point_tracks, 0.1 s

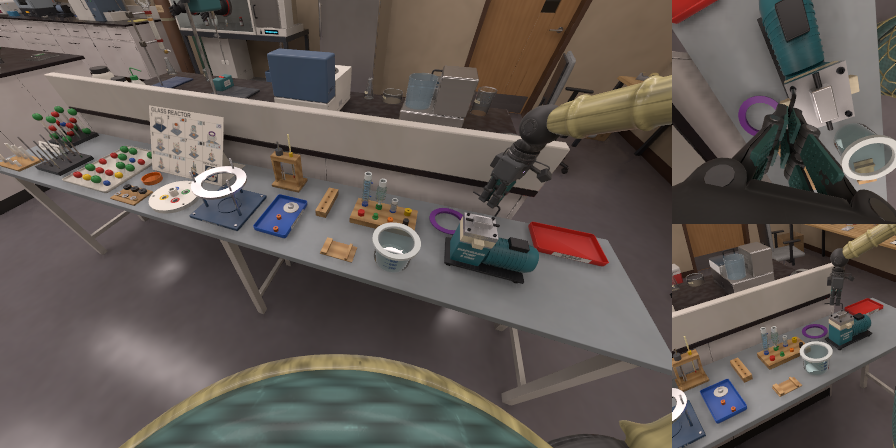R 468 -77 734, -4 65 76, -84 38 -38, 4. Base. Head 0 46. Camera 694, 0 -70 -72
0: (512.9, 164.4, 0.644)
1: (491.7, 196.2, 0.739)
2: (486.9, 198.9, 0.730)
base: (0.000, 0.000, 0.000)
head: (0.001, 0.801)

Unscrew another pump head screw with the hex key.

0: (517.4, 160.4, 0.636)
1: (496.9, 193.6, 0.729)
2: (491.1, 194.6, 0.726)
